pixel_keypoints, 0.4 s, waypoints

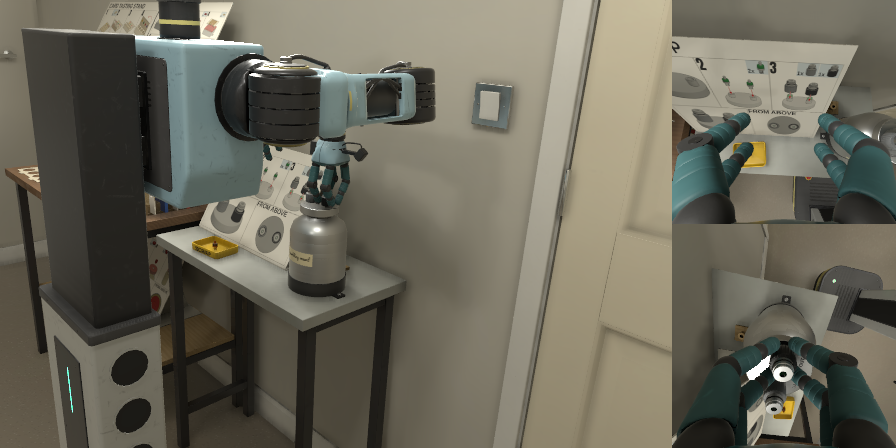R -17 -58 1307, -6 95 32, -57 23 -79, 8, tips 19 -12 131, 19 12 131, -19 12 132, -19 -14 132. L -185 -190 1454, 33 70 63, 71 25 -65, 70, tips 19 43 131, 19 -43 131, -19 -43 131, -19 43 131. Base. Camera 588, 4 -95 -32

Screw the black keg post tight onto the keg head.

R494381500492458499490462501t500504499i500495499m500495499r500506499 L405326500t500500500i500500500m500500500r500500500 B500500500
